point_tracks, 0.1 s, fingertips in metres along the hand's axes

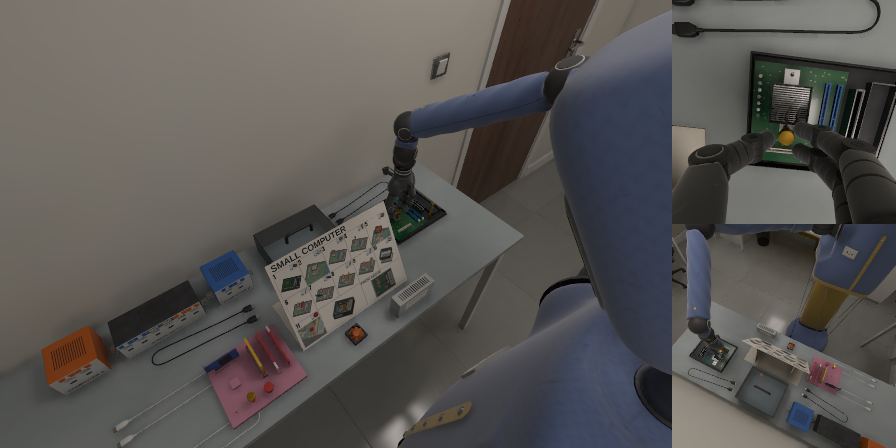R 232 -57 1372, 4 67 74, 78 -49 40, 22, tips 0 -23 176, 15 22 178, -15 22 178. Base. Camera 1065, -3 -67 -74
0: (400.0, 183.9, 1.283)
1: (392.9, 210.5, 1.364)
2: (400.8, 205.2, 1.381)
3 thumb: (0.000, -0.023, 0.176)
4 index: (0.015, 0.022, 0.178)
5 middle: (-0.015, 0.022, 0.178)
base: (0.000, 0.000, 0.000)

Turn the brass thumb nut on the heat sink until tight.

0: (399.9, 184.3, 1.284)
1: (393.9, 211.5, 1.363)
2: (399.7, 204.9, 1.385)
5 middle: (-0.015, 0.021, 0.178)
